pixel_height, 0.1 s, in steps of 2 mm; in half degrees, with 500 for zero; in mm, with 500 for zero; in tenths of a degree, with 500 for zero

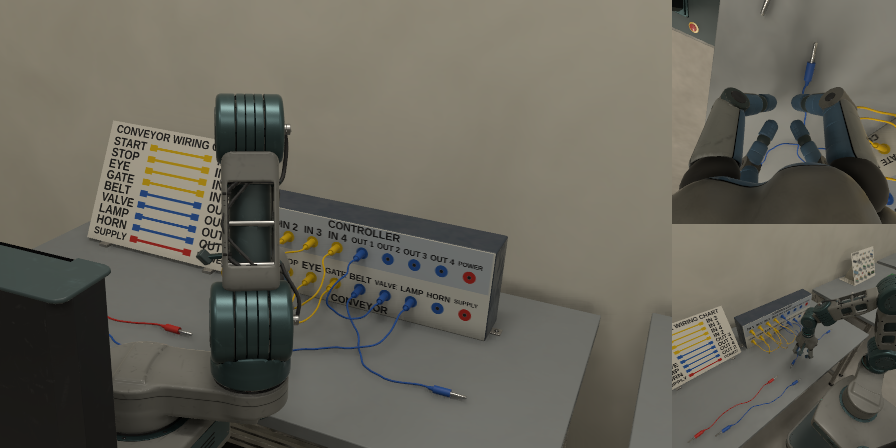R -97 724 1278, 11 99 1, 66 -8 74, 34, tips 0 -27 158, 27 0 157, 0 26 157, -26 0 158. Base. Camera 1625, 2 38 92, 100 -5 0

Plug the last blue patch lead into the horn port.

R230321446500527506501t500499500i500500500m500501500r500500501 B500500500
